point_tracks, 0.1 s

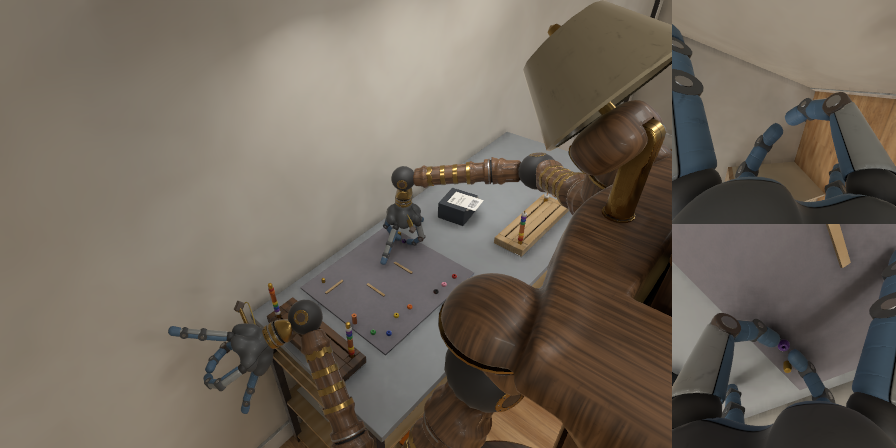R 254 65 1738, 10 77 63, -81 -31 50, 24, tips 0 -21 163, 146 0 157, 0 22 163, -137 0 165. L -314 365 1122, -85 51 8, -13 -37 92, 12, tips 0 16 163, 144 0 159, 0 -16 163, -143 0 160. Base. Camera 2023, -10 -77 -63
0: (402.7, 215.2, 1.662)
1: (408.1, 242.3, 1.727)
2: (397.8, 238.5, 1.749)
3: (0.000, -0.021, 0.163)
4: (0.146, 0.000, 0.157)
5: (0.000, 0.022, 0.163)
6: (-0.137, 0.000, 0.165)
10: (246.9, 349.7, 1.112)
11: (206.1, 369.6, 1.137)
12: (204.4, 378.5, 1.108)
13: (0.000, 0.016, 0.163)
14: (0.144, 0.000, 0.159)
15: (0.000, -0.016, 0.163)
16: (-0.143, 0.000, 0.160)
base: (0.000, 0.000, 0.000)

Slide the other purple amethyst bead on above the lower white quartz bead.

0: (402.9, 216.1, 1.665)
1: (408.2, 243.0, 1.730)
2: (397.9, 239.2, 1.752)
4: (0.146, 0.000, 0.158)
5: (0.000, 0.021, 0.162)
6: (-0.141, 0.000, 0.161)
10: (247.0, 349.8, 1.112)
11: (206.1, 369.7, 1.137)
12: (204.5, 378.6, 1.107)
14: (0.146, 0.000, 0.157)
15: (0.000, -0.015, 0.162)
16: (-0.147, 0.000, 0.156)
